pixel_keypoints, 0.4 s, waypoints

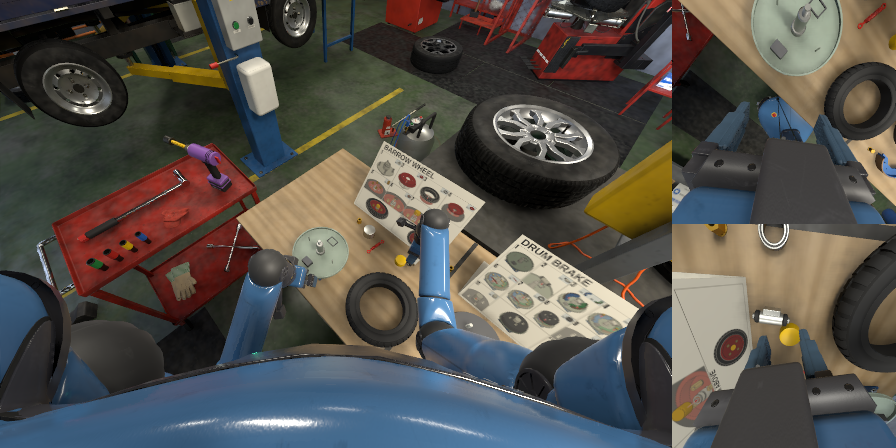R 281 112 884, -1 53 85, -51 73 -46, 43. L -113 156 696, 10 31 95, 97 16 -16, 94. Base. Camera 892, 0 -53 -85

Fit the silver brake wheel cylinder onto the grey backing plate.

R588521508576532510578555505 L447572500 B500500500
